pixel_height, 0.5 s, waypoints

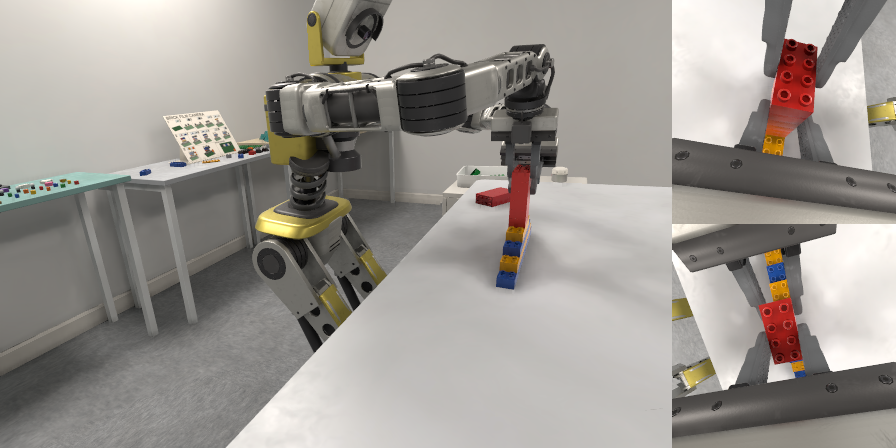R 364 182 816, 13 97 23, 87 0 -50, 31. L 380 224 846, -38 65 -66, -87 0 50, 31. Base. Camera 373, -2 31 95, 100 7 0

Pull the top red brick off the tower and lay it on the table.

R520169193492500486490 L521186150500500500469 B500500500
